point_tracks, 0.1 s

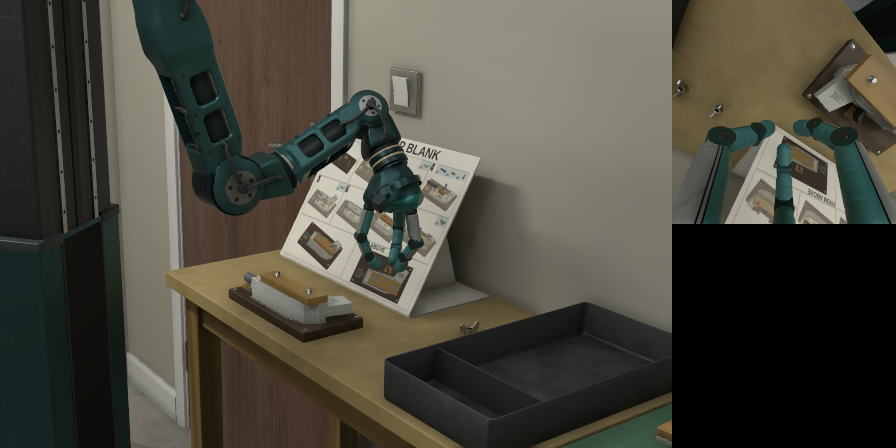R 90 59 1587, -3 96 29, -68 -23 70, 26, tips 0 -21 152, 19 11 152, -18 10 152. Base. Camera 607, 1 -96 -27
0: (392.9, 188.6, 1.553)
1: (399.6, 262.5, 1.571)
2: (379.7, 255.5, 1.603)
3: (0.000, -0.021, 0.152)
4: (0.019, 0.011, 0.152)
5: (-0.018, 0.010, 0.152)
base: (0.000, 0.000, 0.000)

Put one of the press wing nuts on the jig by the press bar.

0: (420.1, 190.1, 1.545)
1: (425.2, 264.2, 1.563)
2: (409.6, 258.0, 1.593)
3: (0.000, -0.017, 0.151)
4: (0.013, 0.008, 0.150)
5: (-0.013, 0.008, 0.149)
